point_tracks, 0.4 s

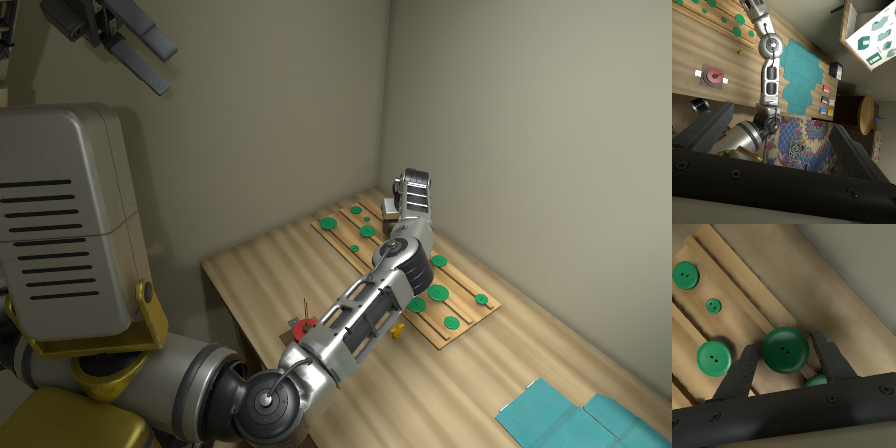R 167 10 1113, -3 47 88, 100 -6 7, 62. L -203 -180 484, 68 66 31, 42 -1 -91, 110. Base. Camera 754, 0 -77 -64
0: (406.1, 203.5, 1.008)
1: (382.5, 227.6, 1.111)
2: (413.2, 225.7, 1.116)
10: (67.6, -21.0, 0.447)
11: (161.3, 44.1, 0.425)
12: (157.1, 84.2, 0.543)
base: (0.000, 0.000, 0.000)

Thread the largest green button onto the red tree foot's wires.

0: (406.1, 203.3, 1.008)
1: (385.3, 227.2, 1.111)
2: (410.4, 225.7, 1.116)
10: (67.5, -20.9, 0.447)
11: (161.3, 44.1, 0.425)
12: (157.1, 84.2, 0.543)
